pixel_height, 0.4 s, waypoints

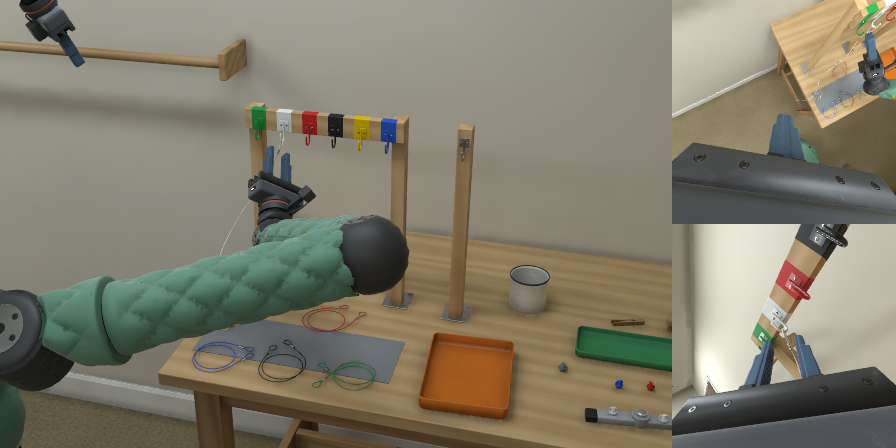R -132 739 1757, 0 -52 86, 77 54 33, 30. L -535 534 1786, 35 91 24, 56 0 -83, 0. Camera 1108, -1 46 89, 100 1 0

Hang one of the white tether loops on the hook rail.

R277174348500500500500 L076058575500500500501
